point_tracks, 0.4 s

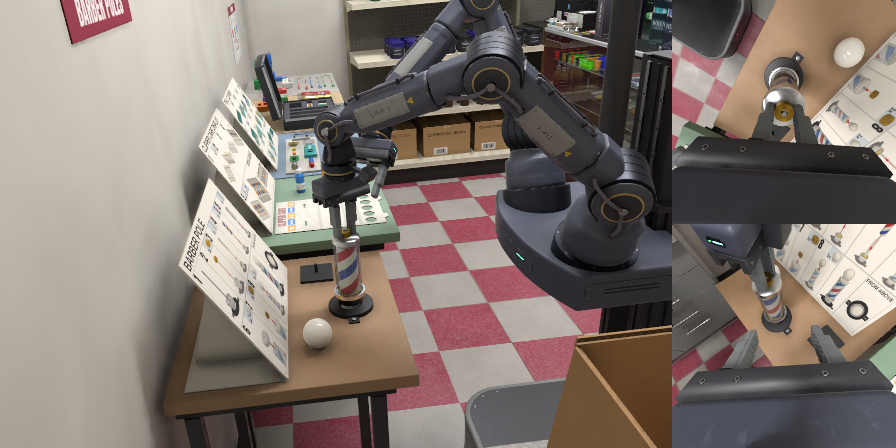R 52 -76 1287, -28 93 -24, -87 -15 47, 69. L 18 13 1192, 8 91 41, -82 30 -49, 24. Base. Camera 1504, -8 -90 -42
0: (372.6, 141.2, 1.315)
1: (376.1, 191.4, 1.266)
2: (340.8, 186.7, 1.308)
10: (338.9, 175.1, 1.142)
11: (334.8, 232.5, 1.181)
12: (352.1, 226.0, 1.203)
base: (0.000, 0.000, 0.000)

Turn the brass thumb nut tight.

0: (372.5, 141.3, 1.315)
1: (376.1, 191.5, 1.266)
2: (340.8, 186.7, 1.308)
10: (339.2, 175.6, 1.141)
11: (334.9, 229.3, 1.197)
12: (352.7, 230.1, 1.187)
